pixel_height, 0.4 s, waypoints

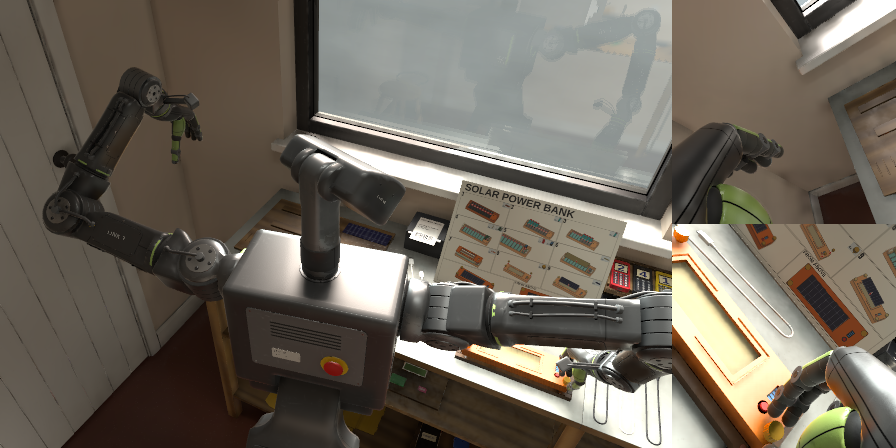R 554 956 663, 0 100 3, 8 -3 100, 20, tips 15 29 125, 23 64 126, 7 64 125, -10 40 66, -21 40 59. L -354 611 1073, 0 100 0, -24 0 -97, 96, tips 15 12 123, 21 -106 124, 4 -106 125, -13 -107 122, -28 -104 102. Base. Camera 1006, 2 62 79, 100 -3 0

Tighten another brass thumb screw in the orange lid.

R568377050500406500499t500500500i500500500m500500500l499500499 L186146395 B500500500
